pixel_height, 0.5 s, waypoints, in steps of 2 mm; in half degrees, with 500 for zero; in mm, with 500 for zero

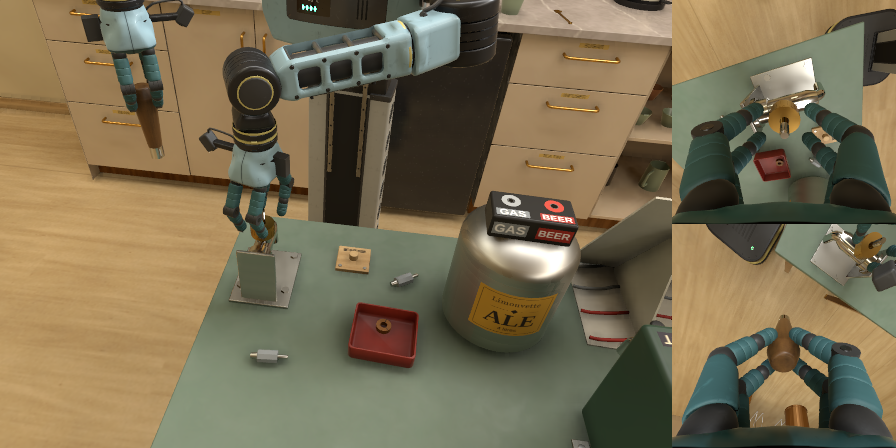R -274 356 689, 0 100 0, 40 0 -91, 11, tips 18 -14 130, 19 13 130, -19 12 130, -19 -13 130. L -94 498 591, 0 100 0, 41 0 91, 41, tips 19 29 131, 19 -29 131, -19 -29 131, -19 29 131. Camera 1464, 3 65 76, 100 -4 0

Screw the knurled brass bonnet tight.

R152100554500500500489t499509496i504486493m504488495r504513494 L282181516500500500501t500500500i500500500m500500500r500500500
